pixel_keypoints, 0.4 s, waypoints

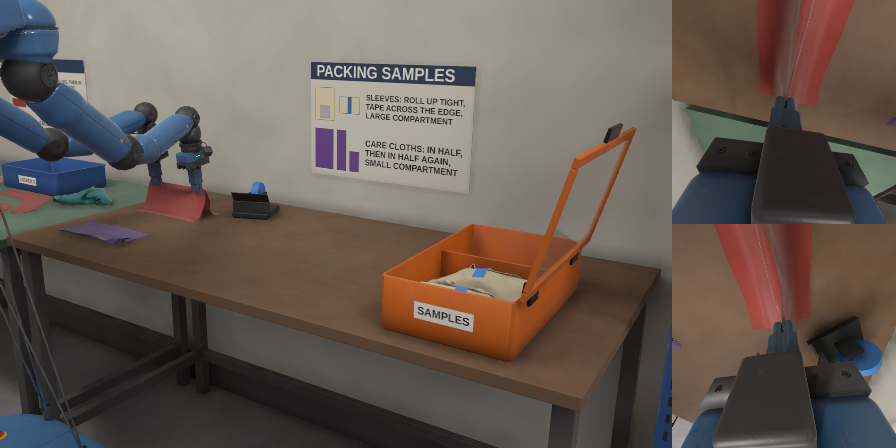R -440 -114 2144, 7 93 35, 56 -33 76, 2. L -594 -144 2243, 6 93 36, -55 34 -77, 2. Base. Camera 560, 0 -96 -27

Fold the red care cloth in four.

R351375488359429497362427493 L310367489319418497322417493 B500500500
